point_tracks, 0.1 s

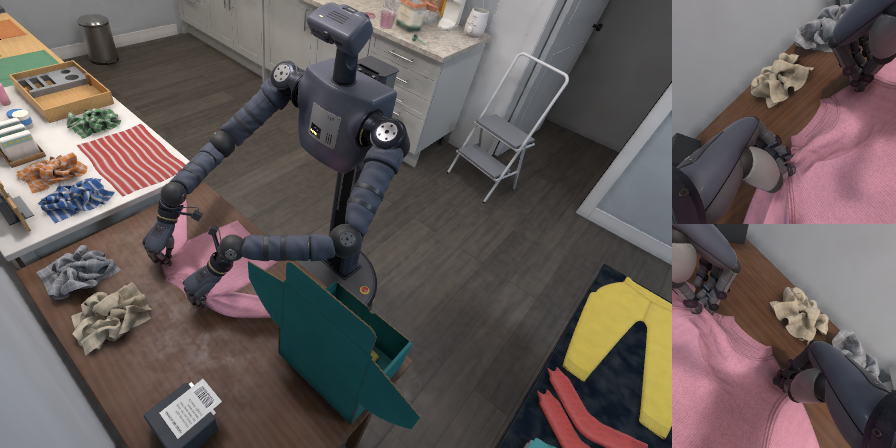R -534 118 1271, -4 72 69, -46 60 -66, 0, tips 13 50 122, 22 49 125, 3 46 124, -12 47 122, -28 49 110. L -407 214 1198, -15 65 74, 84 -31 44, 0, tips 16 -32 123, 21 -46 124, 4 -44 123, -12 -47 122, -27 -49 109. Base. Camera 1057, 11 -70 -71
0: (157.0, 233.7, 1.188)
1: (169.2, 258.2, 1.278)
2: (164.6, 262.4, 1.265)
3: (0.013, 0.050, 0.122)
4: (0.022, 0.049, 0.125)
5: (0.003, 0.046, 0.124)
6: (-0.012, 0.047, 0.122)
7: (-0.028, 0.049, 0.110)
10: (194.6, 272.2, 1.108)
11: (202.3, 293.3, 1.202)
12: (195.7, 295.9, 1.193)
13: (0.016, -0.032, 0.123)
14: (0.021, -0.046, 0.124)
15: (0.004, -0.044, 0.123)
16: (-0.012, -0.047, 0.122)
17: (-0.027, -0.049, 0.109)
base: (0.000, 0.000, 0.000)

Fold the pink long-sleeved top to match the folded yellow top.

0: (155.8, 232.6, 1.184)
1: (168.3, 257.3, 1.274)
2: (163.7, 261.4, 1.261)
3: (0.019, 0.076, 0.106)
4: (0.018, 0.031, 0.116)
5: (0.005, 0.039, 0.120)
6: (-0.013, 0.051, 0.123)
7: (-0.029, 0.053, 0.110)
10: (194.9, 273.8, 1.112)
11: (202.8, 294.7, 1.206)
12: (196.2, 297.3, 1.197)
13: (0.021, -0.072, 0.103)
14: (0.018, -0.026, 0.113)
15: (0.005, -0.035, 0.119)
16: (-0.012, -0.048, 0.122)
